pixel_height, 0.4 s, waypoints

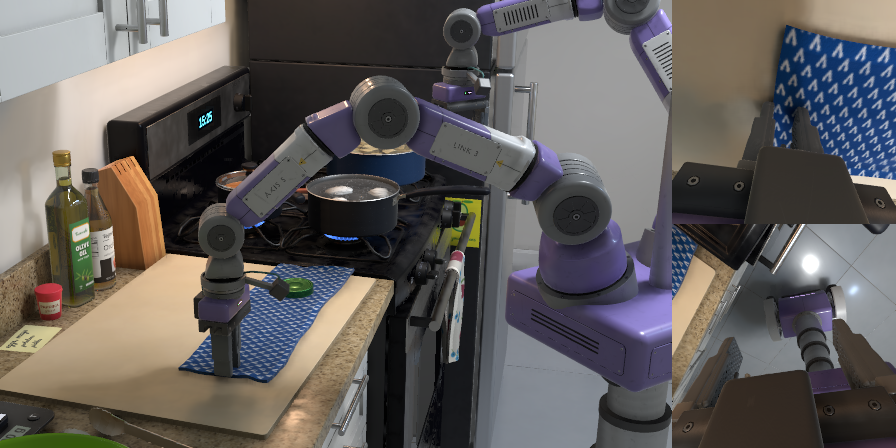R 235 459 1790, 0 100 0, 85 0 52, 94. L -169 703 1357, 1 100 0, 28 0 96, 21. Camera 731, 0 33 95, 100 0 0

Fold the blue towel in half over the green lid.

R456145273 L226365025
